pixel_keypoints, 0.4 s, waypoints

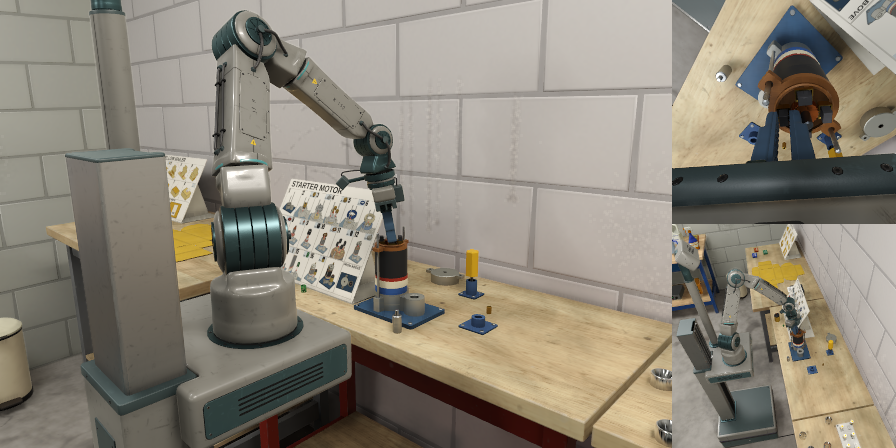R 128 27 1241, 20 96 21, 3 -22 97, 11. Base. Camera 500, -3 -97 -22

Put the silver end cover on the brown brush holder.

R544435499
